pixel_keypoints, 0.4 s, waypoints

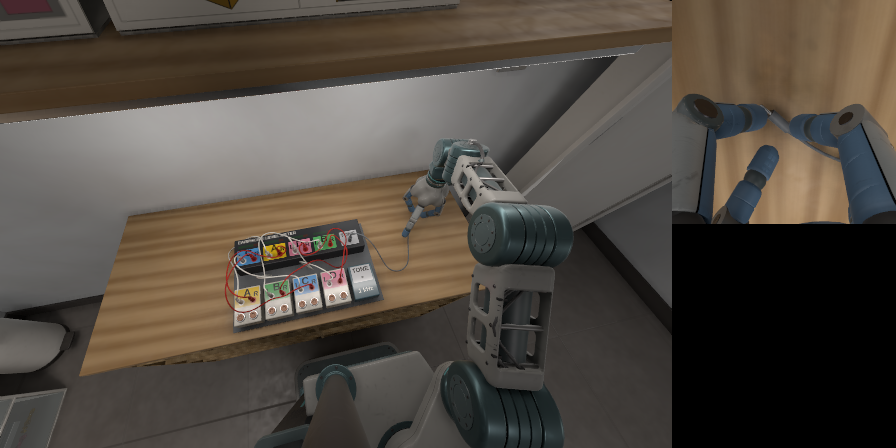R 285 -44 778, 0 50 87, -55 72 -42, 121, tips 0 -33 157, 20 0 157, 0 107 150, -20 0 157. Base. Head 78 60. Camera 696, 0 -50 -87

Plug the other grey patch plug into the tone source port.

R590454528585466521571505527i500500500m500500499r500500500 B500500500
